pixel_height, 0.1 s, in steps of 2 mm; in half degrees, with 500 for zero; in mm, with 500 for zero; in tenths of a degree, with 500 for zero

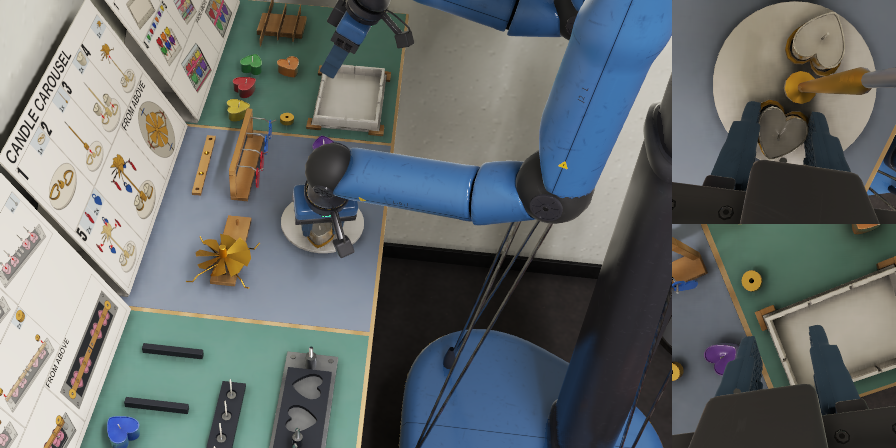R 25 1000 1422, -37 92 12, 31 0 95, 40. L 7 1101 1106, -6 91 41, 99 0 14, 38. Base. Camera 1954, 2 70 71, 100 -3 0

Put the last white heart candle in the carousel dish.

R333061477500500500500 L320225425500500500513 B500500500
